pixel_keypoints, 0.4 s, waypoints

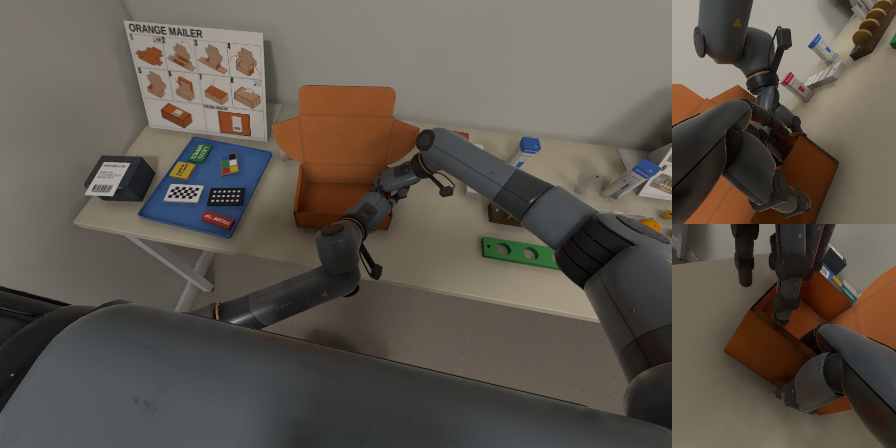R 149 -62 786, 0 49 87, -100 -5 3, 5, tips 17 45 121, 25 66 123, 6 67 123, -14 67 120. L 99 -20 693, 11 6 99, -60 80 2, 49, tips 17 -2 124, 28 -90 125, 6 -44 75, -13 -40 67. Base. Camera 672, 0 -50 -87

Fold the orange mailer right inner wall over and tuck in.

R559425500554466501548465500t502516493i499488497m500494498r500497499 L535488538527509532541481532t500499501i500500500m500500500r500500500 B500500500
